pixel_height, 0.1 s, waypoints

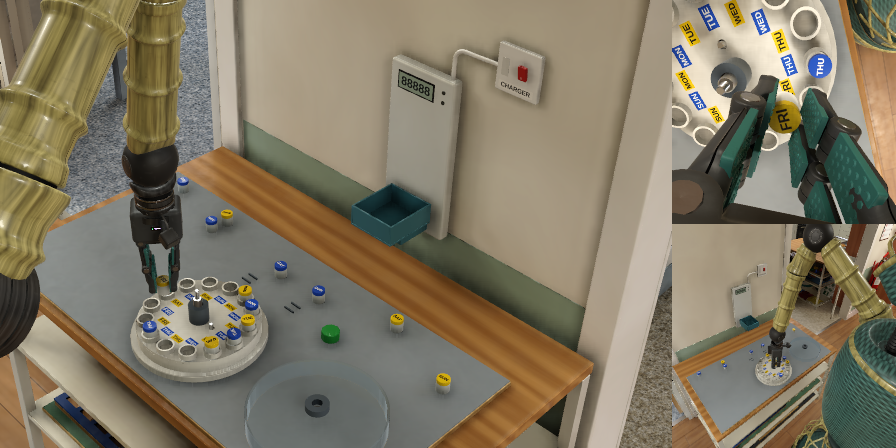R -274 1084 1365, 0 100 -1, -99 0 -14, 21. Base. Camera 1243, 1 58 81, 100 -2 0

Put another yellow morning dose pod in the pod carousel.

R143289123501498502495 B500500500
